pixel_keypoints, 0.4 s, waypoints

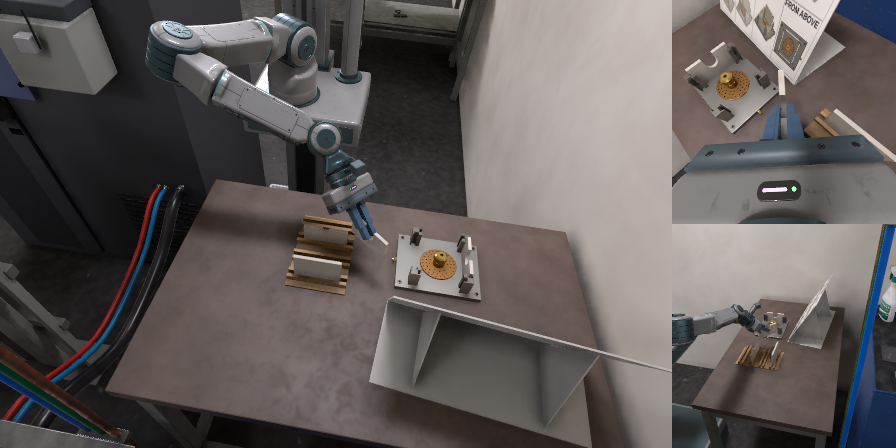R 71 19 892, 43 88 17, -77 46 -44, 8. Base. Camera 1624, 5 -65 -76

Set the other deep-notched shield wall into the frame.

R552434523563512503554513513 B500500500
